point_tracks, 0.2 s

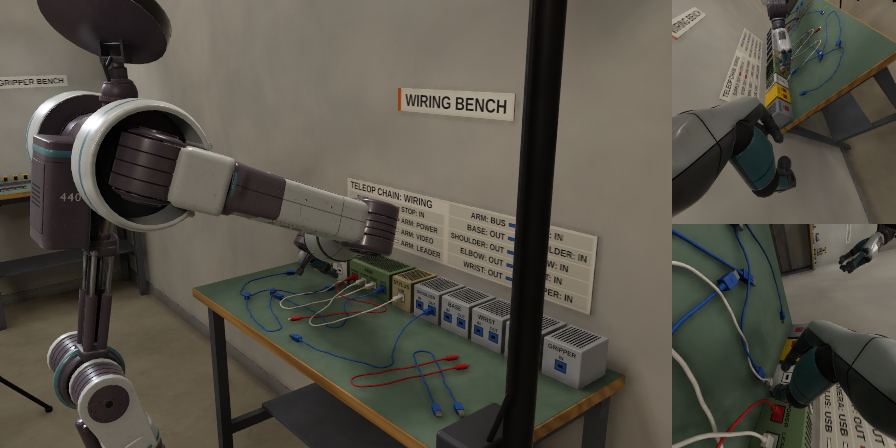R -23 152 1968, 57 56 60, -59 -22 77, 14, tips 21 34 153, 23 82 154, 8 54 93. L -392 -80 2299, 25 80 54, -80 -14 59, 15, tips 25 -34 133, 26 -83 135, 8 -54 93. Base. Camera 739, -2 -96 -27
0: (305.2, 250.7, 1.896)
1: (331.0, 272.2, 1.955)
2: (324.8, 269.2, 1.981)
3: (0.021, 0.034, 0.153)
4: (0.023, 0.082, 0.154)
5: (0.008, 0.054, 0.093)
10: (218.5, 174.4, 2.235)
11: (226.6, 201.0, 2.310)
12: (233.1, 202.2, 2.289)
13: (0.025, -0.034, 0.133)
14: (0.026, -0.083, 0.135)
15: (0.008, -0.054, 0.093)
base: (0.000, 0.000, 0.000)

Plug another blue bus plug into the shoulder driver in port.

0: (304.8, 251.9, 1.897)
1: (330.6, 273.2, 1.956)
2: (324.3, 270.2, 1.983)
4: (0.023, 0.083, 0.155)
10: (218.5, 174.4, 2.235)
11: (226.7, 201.1, 2.310)
12: (233.2, 202.2, 2.289)
13: (0.025, -0.033, 0.134)
15: (0.009, -0.054, 0.092)
